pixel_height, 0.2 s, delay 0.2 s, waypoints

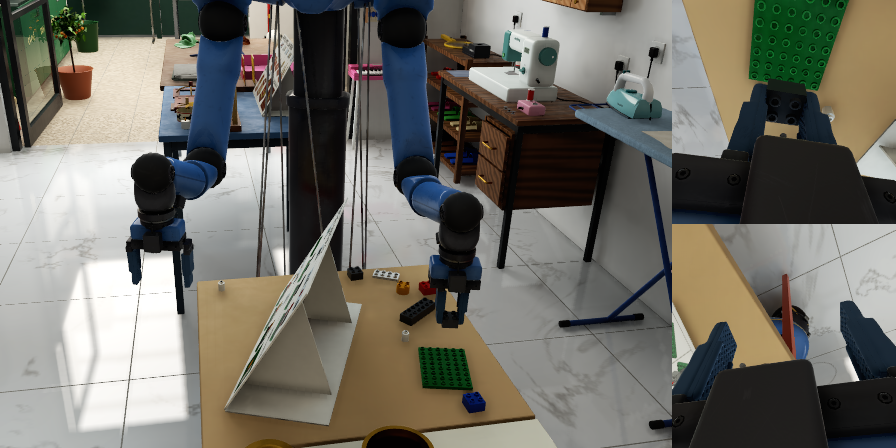R -330 672 1201, 0 100 0, -100 0 7, 94. L 243 720 1161, 0 100 0, -100 0 4, 30. Base. Camera 825, 1 41 91, 100 -2 0

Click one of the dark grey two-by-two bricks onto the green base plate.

R162277153 L449317098500502500470 B500500500
